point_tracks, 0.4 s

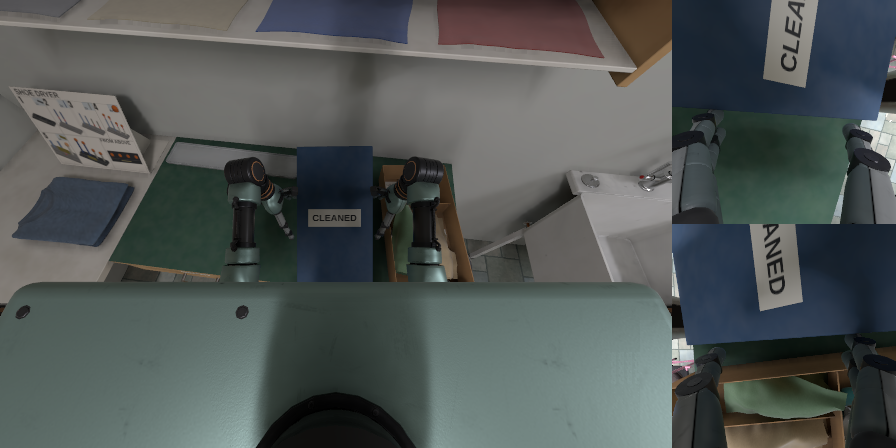R 140 -30 739, -28 39 88, 7 -90 43, 126, tips 0 -75 146, 12 74 147, -12 74 147. L -149 -29 741, 29 39 87, 7 90 -43, 126, tips 0 75 146, 12 -73 147, -12 -74 146. Base. Head 0 66. Camera 819, 0 -41 -91
0: (396.4, 195.7, 0.634)
1: (377.5, 234.2, 0.708)
2: (377.1, 195.0, 0.770)
3: (0.000, -0.075, 0.146)
4: (0.012, 0.074, 0.147)
5: (-0.012, 0.074, 0.147)
10: (270.4, 196.1, 0.636)
11: (289.7, 234.6, 0.709)
12: (290.4, 195.5, 0.772)
13: (0.000, 0.075, 0.146)
14: (0.012, -0.073, 0.147)
15: (-0.012, -0.074, 0.146)
base: (0.000, 0.000, 0.000)
head: (0.000, 1.149)

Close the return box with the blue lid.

0: (396.5, 195.8, 0.634)
1: (377.7, 234.3, 0.708)
2: (377.1, 195.0, 0.770)
3: (0.000, -0.074, 0.146)
4: (0.012, 0.075, 0.146)
5: (-0.012, 0.074, 0.146)
10: (270.6, 196.2, 0.635)
11: (289.7, 234.7, 0.709)
12: (290.6, 195.6, 0.771)
base: (0.002, -0.015, 0.000)
